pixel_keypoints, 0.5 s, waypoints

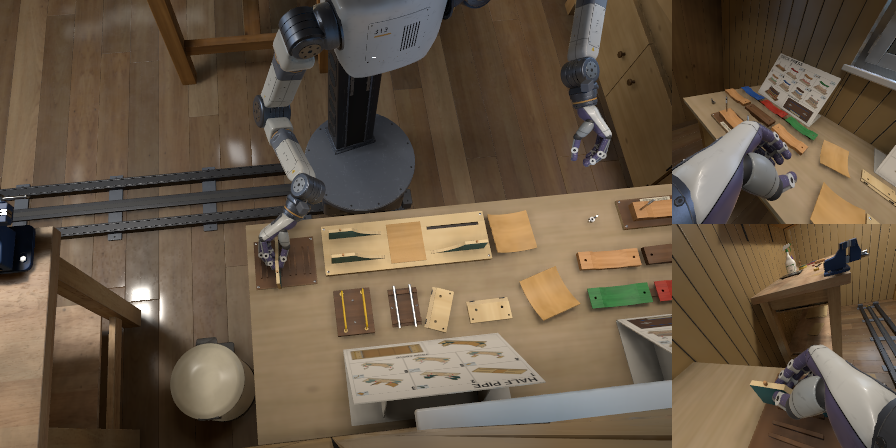R -160 108 1527, 8 96 27, -99 10 -5, 4, tips 15 37 124, 21 56 126, 4 56 125, -13 56 122, -28 55 110. L 648 -172 1487, -36 87 33, -89 -43 15, 18, tips 15 -30 124, 21 -64 125, 4 -63 125, -12 -64 121, -27 -66 109. Base. Camera 1528, 1 -35 -94

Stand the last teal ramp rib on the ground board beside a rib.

R435492492444555491438556492t502520493i499489496m500495498r500496498l500498500 L766338500737398500748405501t500500500i500500500m500499500r500500500l500501501 B500500500
